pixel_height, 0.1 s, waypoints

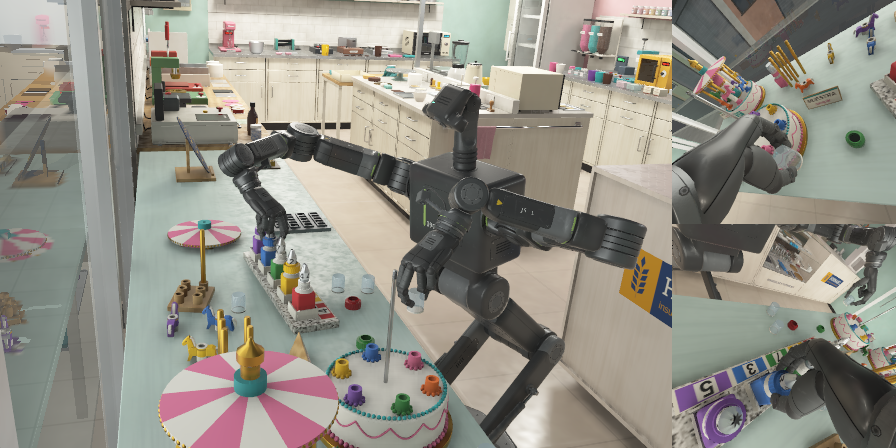R -141 616 1541, 0 100 0, 84 0 -54, 31, tips 14 23 124, 24 68 125, 6 70 125, -9 40 59, -21 40 54. L 185 560 1124, 0 100 0, 78 0 62, 26, tips 15 -26 124, 23 -67 125, 7 -68 124, -10 -43 56, -22 -41 51. Base. Camera 724, 2 35 94, 100 -5 0

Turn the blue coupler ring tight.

R270238107499563501486t502518496i498490498m499490497r500500500l500500499 L415296164500502500486t501487497i499505499m500507497r500500500l501500500 B500500500
